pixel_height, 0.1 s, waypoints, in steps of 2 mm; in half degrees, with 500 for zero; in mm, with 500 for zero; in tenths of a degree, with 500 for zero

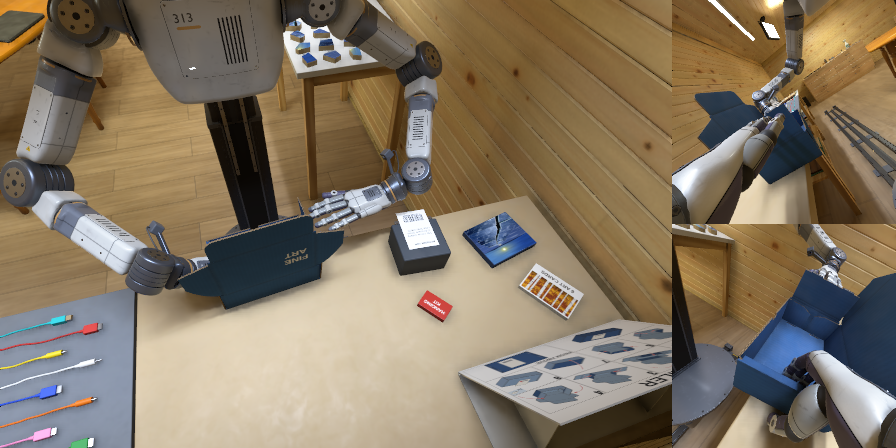R -265 826 464, -7 97 22, 93 -1 36, 44, tips 15 17 124, 21 76 126, 4 77 125, -13 78 121, -27 79 109. L 22 775 598, -49 86 -14, 79 50 36, 31, tips 56 -104 74, 27 -144 96, 5 -156 98, -17 -143 100, -40 -123 85. Base. Camera 1646, 1 80 60, 100 -2 0

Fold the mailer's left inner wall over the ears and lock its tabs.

R221276407500499501502t500501500i500500500m500504501r500499501l500500500 L339220435501500501524t520554534i496523521m499524521r502508508l503504504 B500500500
